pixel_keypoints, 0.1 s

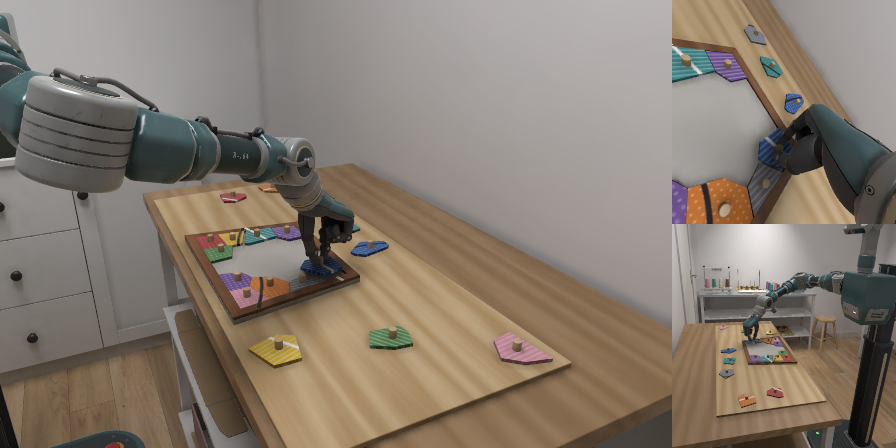R -27 55 951, 0 93 37, 58 -30 76, 2, tips 15 33 124, 16 56 126, 6 43 70, -10 41 62, -22 40 56. Base. Camera 460, -1 -93 -38

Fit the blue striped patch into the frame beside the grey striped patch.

R483450504481551505488545500t501503499i501497498m500500501r500500500l500500500
